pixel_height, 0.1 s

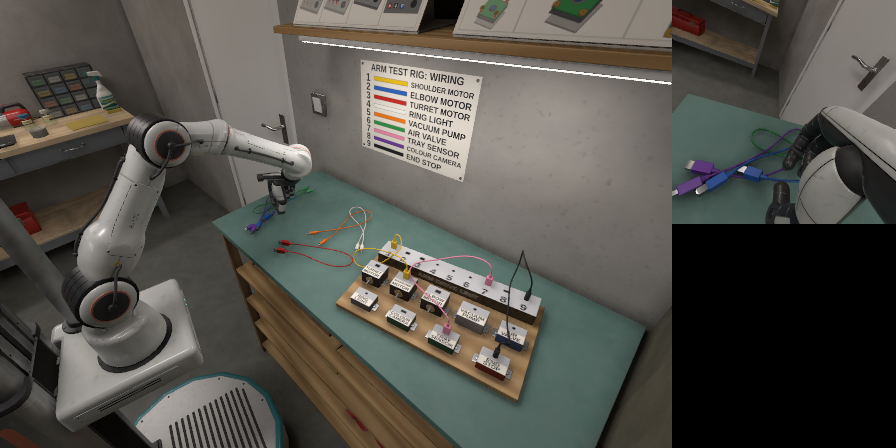R -272 698 1039, -19 98 -4, -41 -4 91, 7, tips 25 46 154, 25 87 156, 9 62 104, -14 57 93, -30 56 84. Base. Camera 731, -4 60 80, 100 7 0

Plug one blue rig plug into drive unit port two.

R275209030500500500501t500499501i500501501m500500502r500500501l500499500 B500500500
